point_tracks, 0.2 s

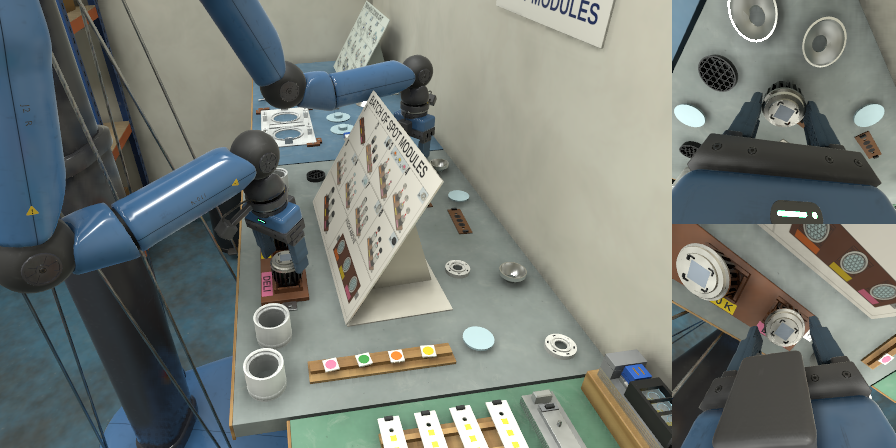R -95 60 880, 13 74 66, 81 30 -50, 69. L 195 -166 1233, 4 83 55, 69 38 -62, 59. Base. Camera 605, -4 -83 -56
0: (269.0, 205.4, 0.801)
1: (265.6, 247.6, 0.902)
2: (302.3, 263.8, 0.858)
10: (413.2, 113.6, 1.167)
11: (422.9, 163.0, 1.209)
12: (399.0, 153.9, 1.258)
base: (0.000, 0.000, 0.000)

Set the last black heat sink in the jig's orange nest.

0: (268.4, 192.0, 0.784)
1: (272.2, 240.0, 0.876)
2: (294.5, 249.8, 0.848)
10: (413.2, 113.6, 1.167)
11: (421.8, 162.5, 1.212)
12: (400.1, 154.3, 1.255)
